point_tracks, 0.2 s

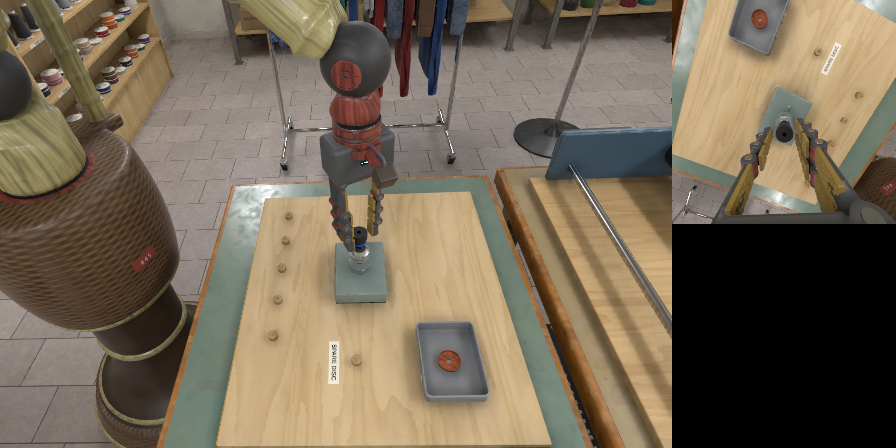R 37 8 678, 6 71 71, -90 34 -27, 36. Camera 623, -6 -70 -71
0: (356.8, 168.5, 0.593)
1: (373.5, 221.9, 0.685)
2: (342.5, 233.9, 0.670)

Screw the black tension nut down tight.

0: (356.5, 168.4, 0.593)
1: (365.2, 220.2, 0.689)
2: (350.5, 235.5, 0.667)
